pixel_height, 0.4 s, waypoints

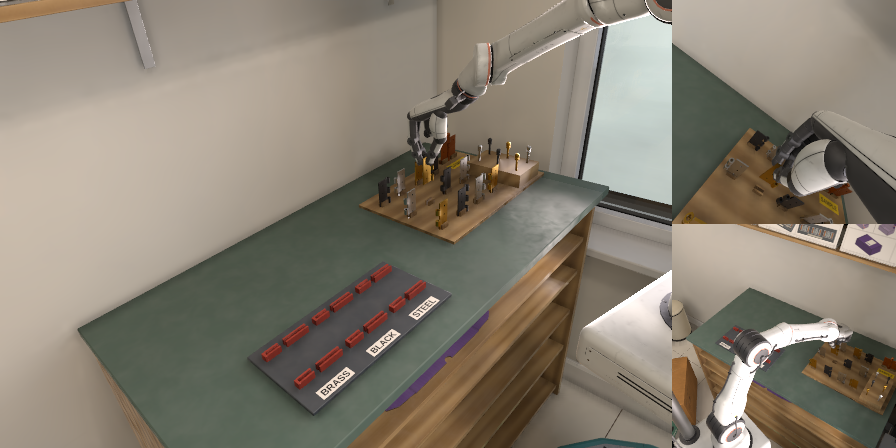R 181 516 1158, -5 100 7, -70 -8 71, 0, tips 21 58 176, 34 77 178, 9 77 178, -14 59 81, -31 59 73. Base. Camera 671, -6 51 86, 99 11 0

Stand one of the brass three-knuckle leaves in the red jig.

R411158181501500499500t502519493i498490496m499492496r499502498l500500499 B500500500
